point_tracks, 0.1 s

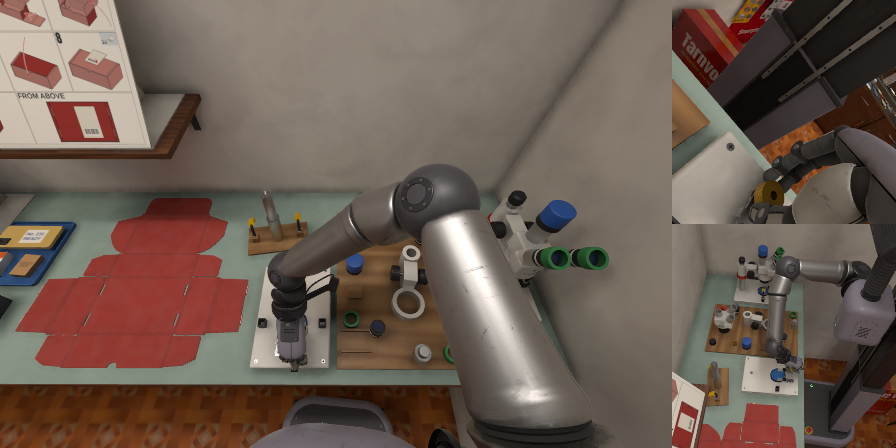R -74 266 593, 0 59 81, 1 81 -59, 18, tips 14 22 105, 21 51 106, 5 54 105, -8 34 56. Base. Camera 684, 0 -59 -81
0: (292.8, 334.4, 0.496)
1: (300.4, 340.2, 0.604)
2: (299.2, 359.4, 0.582)
3: (0.014, 0.022, 0.105)
4: (0.021, 0.051, 0.106)
5: (0.005, 0.054, 0.105)
6: (-0.008, 0.034, 0.056)
base: (0.000, 0.000, 0.000)

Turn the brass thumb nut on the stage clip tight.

0: (292.8, 334.9, 0.495)
1: (302.6, 345.1, 0.598)
2: (297.2, 355.3, 0.587)
3: (0.013, 0.031, 0.103)
4: (0.020, 0.049, 0.104)
5: (0.005, 0.050, 0.104)
6: (-0.008, 0.034, 0.055)
